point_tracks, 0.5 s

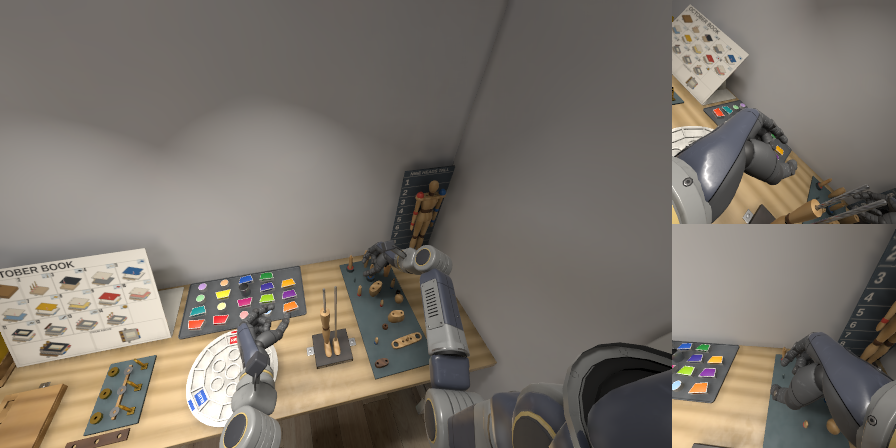R 92 132 802, -59 60 54, -1 -67 74, 19, tips 15 23 124, 15 71 125, 6 44 74, -10 40 66, -21 39 60. L -134 204 595, 44 -32 84, 88 32 -34, 17, tips 15 -24 124, 15 -69 126, 6 -43 75, -10 -40 66, -22 -39 60. Base. Camera 1633, 0 -73 -69
0: (392.5, 244.1, 0.737)
1: (365.5, 270.8, 0.788)
2: (364.3, 260.7, 0.817)
3: (0.015, 0.023, 0.124)
4: (0.015, 0.071, 0.125)
5: (0.006, 0.044, 0.074)
6: (-0.010, 0.040, 0.066)
7: (-0.021, 0.039, 0.060)
10: (236.9, 350.5, 0.494)
11: (283.1, 315.6, 0.589)
12: (270.1, 308.5, 0.601)
13: (0.015, -0.024, 0.124)
14: (0.015, -0.069, 0.126)
15: (0.006, -0.043, 0.075)
16: (-0.010, -0.040, 0.066)
17: (-0.022, -0.039, 0.060)
base: (0.000, 0.000, 0.000)

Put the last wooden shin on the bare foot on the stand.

0: (398.7, 233.9, 0.801)
1: (373.8, 254.6, 0.873)
2: (376.6, 246.5, 0.900)
7: (-0.022, 0.039, 0.060)
17: (-0.021, -0.039, 0.060)
